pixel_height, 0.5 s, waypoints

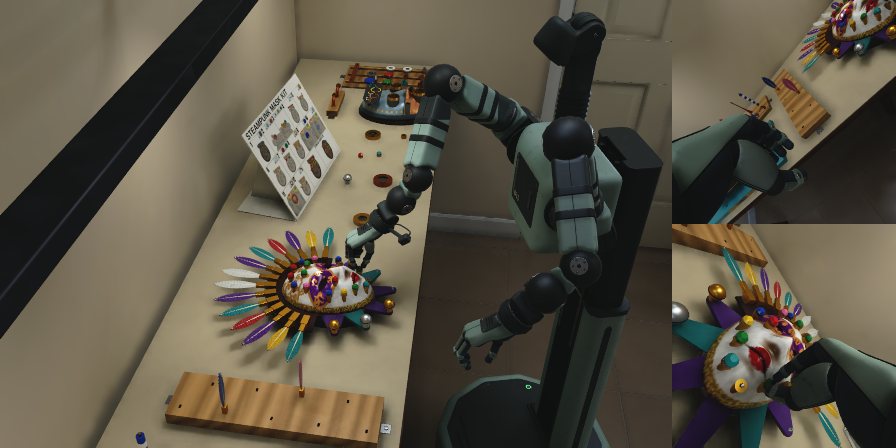R 41 1137 1384, -2 100 -1, -100 -2 -9, 0, tips 12 30 105, 13 48 106, 6 37 63, -8 33 55. L 251 1009 951, 0 100 0, 100 0 -7, 27, tips 13 -20 104, 18 -58 105, 3 -59 105, -10 -59 102. Base. Camera 1249, -1 59 81, 100 1 0

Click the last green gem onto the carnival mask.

R358258128500499499516t501488500i499514498m500500500r500500500 L476357240500500500499t500500500i500500500m500500500r500500501 B500500500
